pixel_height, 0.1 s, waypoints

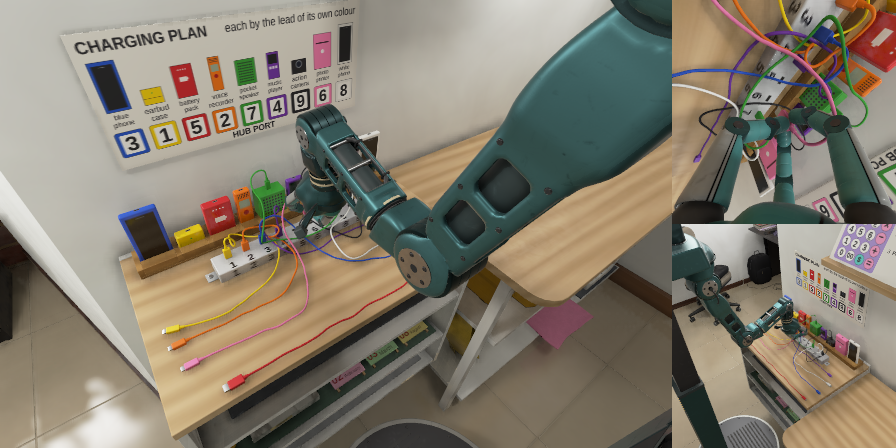R -55 488 594, -31 79 53, -52 -61 60, 4, tips 0 -2 146, 13 8 151, -12 7 151. Base. Camera 592, 1 67 74, 100 -1 0

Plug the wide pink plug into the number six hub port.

R303210088494502504514t500513490i469483476m530482475 B500500500
